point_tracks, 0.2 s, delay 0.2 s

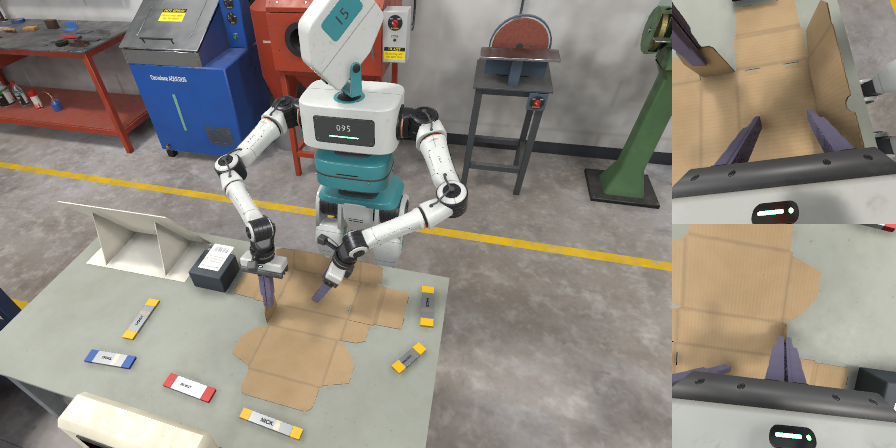R -205 239 1264, 1 86 50, -95 -14 27, 2. L -49 206 1349, -40 58 71, 30 -65 70, 85. Base. Camera 1869, -7 -74 -67
0: (263.9, 269.4, 1.204)
1: (271.0, 301.8, 1.261)
2: (264.6, 300.4, 1.267)
10: (334.6, 267.7, 1.264)
11: (325.1, 274.2, 1.386)
12: (314.7, 298.7, 1.313)
base: (0.000, 0.000, 0.000)

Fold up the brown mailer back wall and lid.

0: (270.6, 254.2, 1.236)
1: (276.9, 287.2, 1.291)
2: (269.8, 285.7, 1.297)
10: (334.9, 271.1, 1.275)
11: (325.9, 277.3, 1.398)
12: (315.5, 301.8, 1.324)
